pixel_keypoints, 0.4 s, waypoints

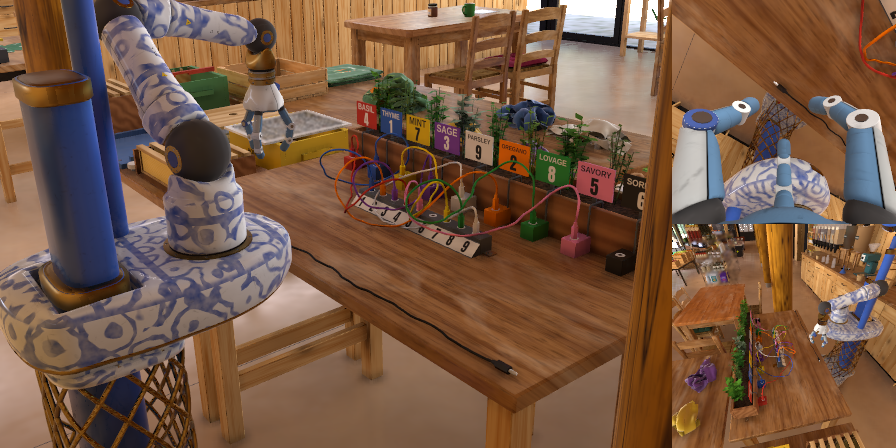R -160 -177 1723, 2 92 40, 74 25 -63, 64, tips 0 -40 146, 35 20 147, -35 20 147. Base. Camera 1505, -4 -92 -38

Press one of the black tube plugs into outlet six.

R426313501415385502442396499i500501500m500500500
